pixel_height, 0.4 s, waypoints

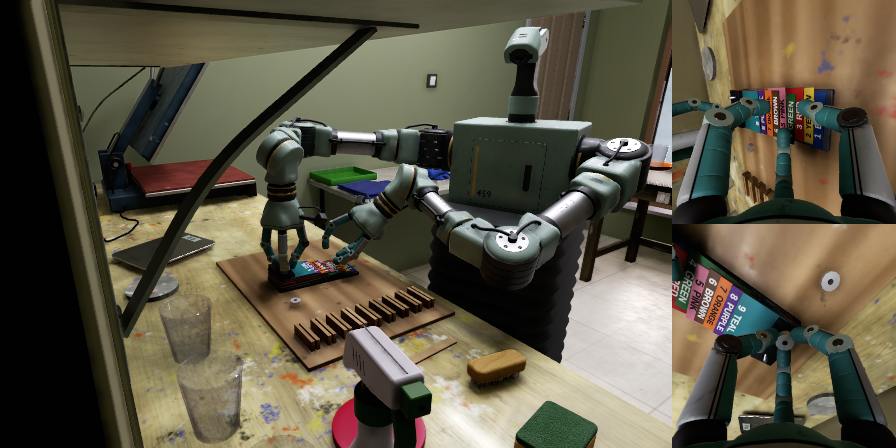R -113 378 846, -1 100 0, -83 0 -56, 16, tips 0 -15 146, 15 9 146, -14 8 145. L -4 388 936, -71 71 2, 47 45 76, 36, tips 0 26 146, 23 -13 146, -22 -13 146. Base. Camera 445, 0 32 95, 100 1 0

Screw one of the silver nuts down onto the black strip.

R284264066501500500485t500508497i489493494m510494495 L335252056500500500501t500500500i500500500m500500500 B500500500
